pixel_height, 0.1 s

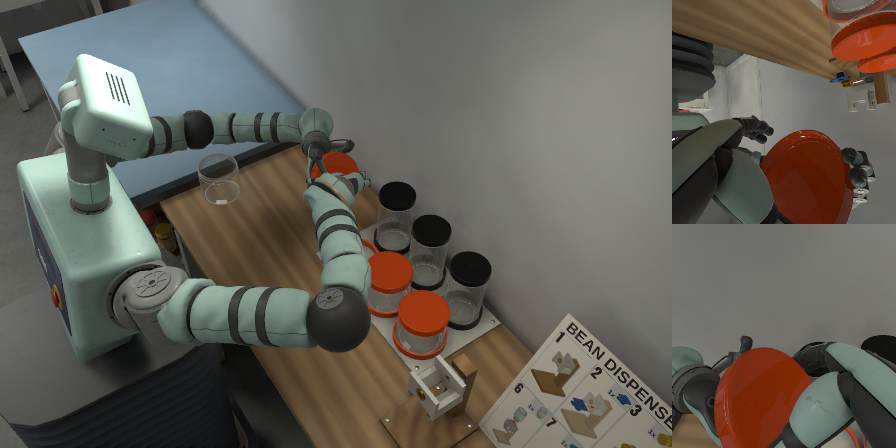R -3 902 948, -43 55 71, 90 24 36, 81, tips 13 -18 99, 18 97 100, 3 94 103. L -5 903 953, 47 -50 -72, 47 -55 69, 81, tips 12 28 92, 18 -106 93, 4 -107 94. Base. Camera 1173, 0 74 67, 100 0 0

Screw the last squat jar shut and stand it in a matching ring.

R334177272t500519505i499485504m501489502 L329175260510511512500t500500500i500500500m500499499 B500500500
